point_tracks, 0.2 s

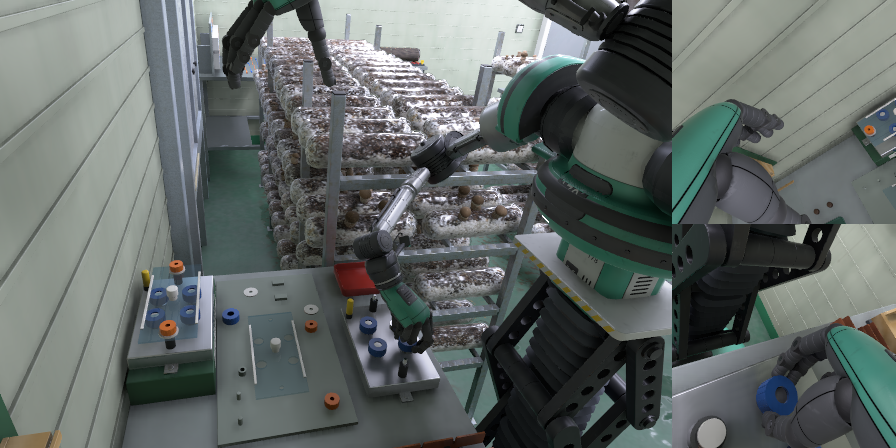R 152 244 948, -6 88 48, 77 34 -53, 31, tips 15 23 124, 24 68 125, 6 69 125, -9 41 62, -21 39 56. L -66 -184 560, -6 87 48, 97 -6 22, 96, tips 15 12 123, 21 -106 124, 4 -106 125, -13 -107 122, -28 -104 102. Base. Camera 720, 6 -87 -48
0: (415.4, 293.0, 0.891)
1: (397.0, 333.0, 0.962)
2: (417.6, 344.6, 0.935)
3: (0.015, 0.023, 0.124)
4: (0.024, 0.068, 0.125)
5: (0.006, 0.069, 0.125)
6: (-0.009, 0.041, 0.062)
7: (-0.021, 0.039, 0.056)
10: (282.3, -35.9, 0.502)
11: (327.5, 76.0, 0.573)
12: (234.2, 74.4, 0.547)
13: (0.015, 0.012, 0.123)
14: (0.021, -0.106, 0.124)
15: (0.004, -0.106, 0.125)
16: (-0.013, -0.107, 0.122)
17: (-0.028, -0.104, 0.102)
base: (0.000, 0.000, 0.000)

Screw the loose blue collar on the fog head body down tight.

0: (415.6, 293.4, 0.890)
1: (403.0, 333.5, 0.962)
2: (411.5, 345.0, 0.933)
3: (0.017, 0.039, 0.120)
4: (0.023, 0.063, 0.124)
5: (0.006, 0.062, 0.123)
6: (-0.010, 0.041, 0.059)
7: (-0.020, 0.040, 0.054)
10: (282.9, -36.1, 0.501)
11: (328.1, 76.0, 0.572)
12: (234.6, 74.3, 0.546)
